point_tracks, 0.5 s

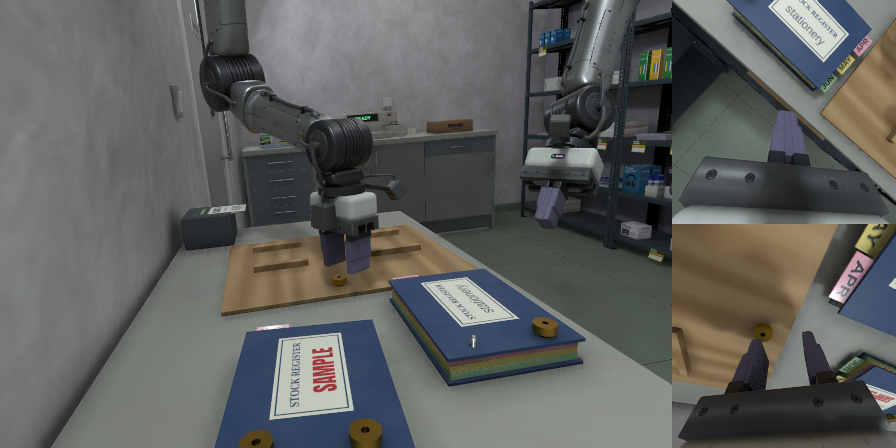R 15 54 632, 7 97 24, 66 14 -74, 43. L 311 -10 611, -37 91 -17, -68 -14 72, 0. Base. Camera 1119, -7 -97 -25
0: (340.1, 180.4, 0.603)
1: (331.6, 254.6, 0.655)
2: (359.5, 262.9, 0.608)
10: (568.0, 144.7, 0.632)
11: (538.7, 215.3, 0.618)
12: (552.8, 217.0, 0.604)
base: (0.000, 0.000, 0.000)

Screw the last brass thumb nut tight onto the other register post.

0: (330.4, 177.2, 0.626)
1: (321.1, 249.6, 0.675)
2: (351.7, 255.7, 0.635)
10: (567.9, 144.8, 0.632)
11: (538.4, 215.3, 0.619)
12: (552.9, 217.1, 0.604)
